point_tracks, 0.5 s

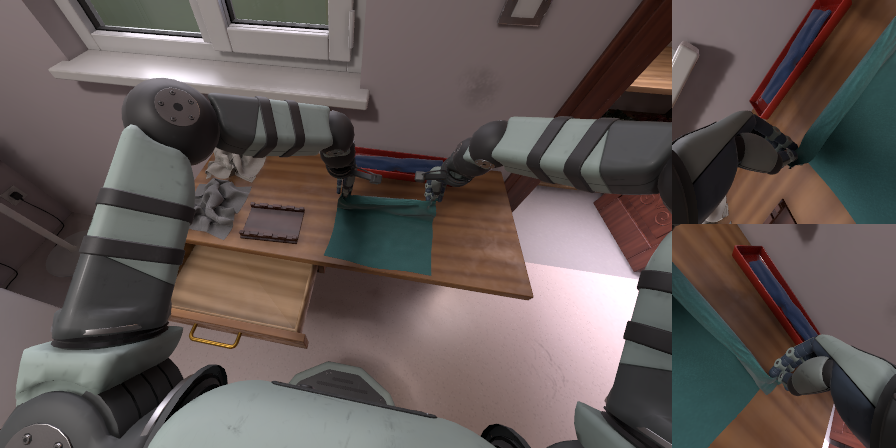R 241 -64 653, -2 71 70, 11 -70 71, 0, tips 8 43 100, 19 38 102, 4 51 107, -11 41 102. L 30 -84 682, -5 70 71, -23 69 -69, 0, tips 11 -35 103, 18 -43 106, 3 -43 105, -10 -38 103. Base. Head 10 55. Camera 1411, 0 -57 -82
0: (445.3, 155.4, 0.569)
1: (430.5, 200.2, 0.646)
2: (429.3, 195.3, 0.660)
3: (0.008, 0.043, 0.100)
4: (0.019, 0.038, 0.102)
5: (0.004, 0.051, 0.107)
6: (-0.011, 0.041, 0.102)
10: (350.2, 150.8, 0.597)
11: (345.3, 193.8, 0.676)
12: (346.9, 189.2, 0.689)
13: (0.011, -0.035, 0.103)
14: (0.018, -0.043, 0.106)
15: (0.003, -0.043, 0.105)
16: (-0.010, -0.038, 0.103)
base: (0.000, 0.000, 0.000)
head: (0.175, 0.961)

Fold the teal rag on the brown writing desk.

0: (442.8, 175.7, 0.561)
1: (429.4, 222.3, 0.625)
2: (427.9, 217.6, 0.641)
3: (0.016, 0.058, 0.091)
4: (0.016, 0.031, 0.098)
5: (0.004, 0.039, 0.101)
10: (348.1, 165.9, 0.594)
11: (342.3, 210.6, 0.660)
12: (343.8, 206.4, 0.676)
13: (0.016, -0.058, 0.091)
14: (0.016, -0.026, 0.097)
15: (0.004, -0.035, 0.101)
